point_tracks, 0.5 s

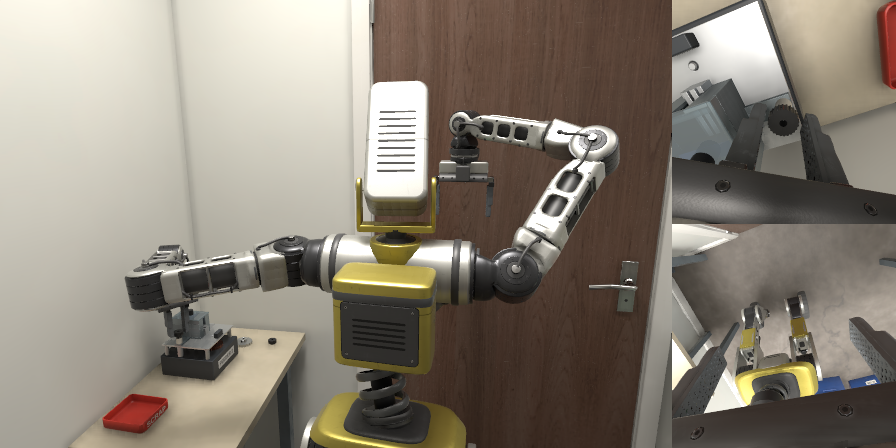R 308 -33 1175, 2 97 23, 96 5 -29, 110. L -430 289 1310, 2 97 23, -72 17 -67, 32. Base. Camera 707, -2 -97 -23
0: (463.0, 160.3, 1.148)
1: (434.1, 208.6, 1.194)
2: (489.0, 210.5, 1.156)
10: (172.7, 287.3, 1.283)
11: (168.0, 332.0, 1.293)
12: (186.1, 325.8, 1.328)
base: (0.000, 0.000, 0.000)

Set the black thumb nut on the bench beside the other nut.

0: (462.9, 160.1, 1.148)
1: (434.1, 208.4, 1.194)
2: (489.0, 210.4, 1.156)
10: (172.8, 287.2, 1.284)
11: (167.2, 330.5, 1.302)
12: (187.2, 327.0, 1.320)
